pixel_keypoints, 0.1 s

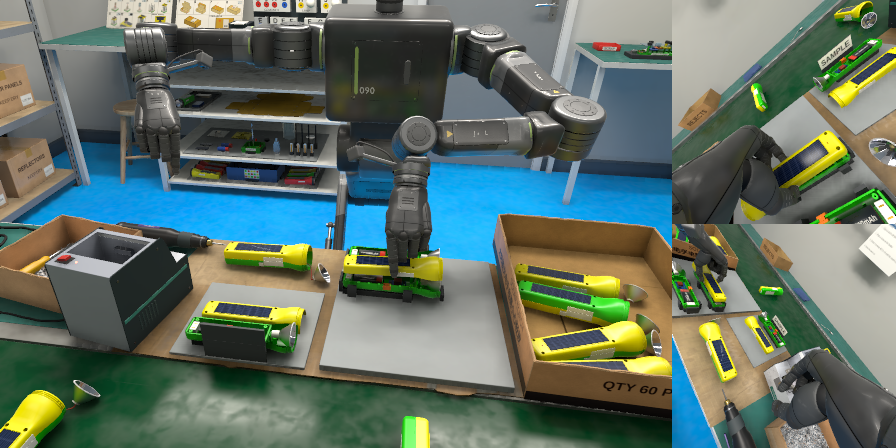R -306 -113 934, -1 87 50, 33 47 -82, 5, tips 15 33 125, 16 61 126, 7 44 74, -10 40 66, -21 39 60. L 105 70 880, -1 87 50, 15 -49 86, 22, tips 15 -20 124, 15 -70 125, 6 -45 63, -10 -43 56, -22 -42 50. Camera 1322, 1 -87 -50

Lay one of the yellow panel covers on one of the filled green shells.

R329317500339407497339412502t500500500i500500500m500500500r500500499l500500500 L561472502557554495557566509t501482496i503517495m500500500r500500500l500500500
